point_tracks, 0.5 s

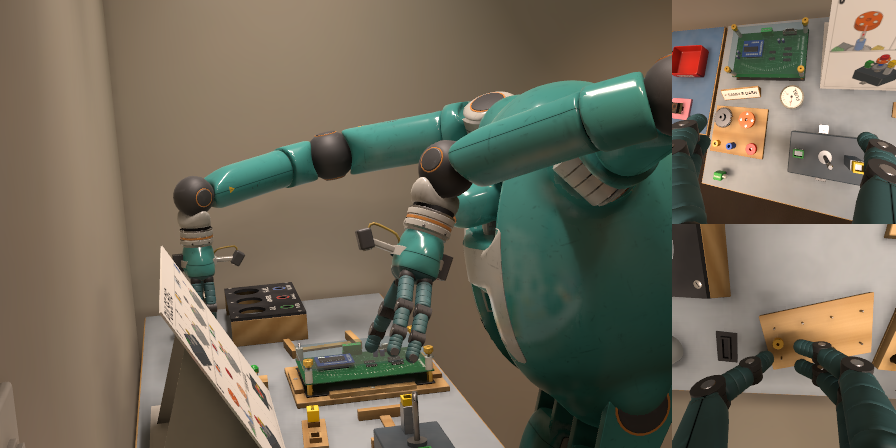R -241 181 1993, 5 98 17, 26 15 -95, 20, tips 0 -19 145, 12 18 147, -12 18 147. L 62 151 1339, -33 94 -12, -19 6 98, 126, tips 0 84 140, 12 -83 141, -12 -83 141. Base. Camera 600, -7 -98 -18
0: (197.3, 258.2, 1.973)
1: (200.5, 320.3, 2.012)
2: (203.7, 325.6, 1.974)
3: (0.000, -0.019, 0.145)
4: (0.012, 0.018, 0.147)
5: (-0.012, 0.018, 0.147)
10: (417.1, 254.5, 1.354)
11: (372.7, 344.5, 1.410)
12: (400.4, 350.1, 1.267)
13: (0.000, 0.084, 0.140)
14: (0.012, -0.083, 0.141)
15: (-0.012, -0.083, 0.141)
base: (0.000, 0.000, 0.000)

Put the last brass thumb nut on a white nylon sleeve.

0: (194.8, 271.5, 1.986)
1: (199.0, 332.7, 2.026)
2: (201.4, 338.4, 1.988)
10: (417.1, 254.2, 1.353)
11: (372.7, 344.3, 1.410)
12: (400.4, 349.9, 1.267)
